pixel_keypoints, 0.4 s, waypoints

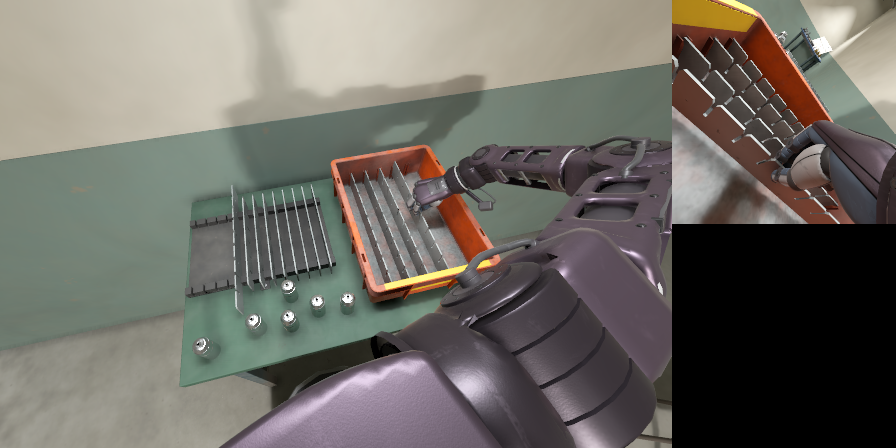R 217 -37 725, -6 38 92, -99 11 -12, 0, tips 12 34 105, 20 45 106, 5 46 105, -9 36 47, -18 35 43. Base. Head -33 56. Camera 659, 0 -56 -83

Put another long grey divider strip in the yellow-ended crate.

R597452524582483521575484521t500499500i500501500m500501500r501499501l500500500 B499500500 E501500
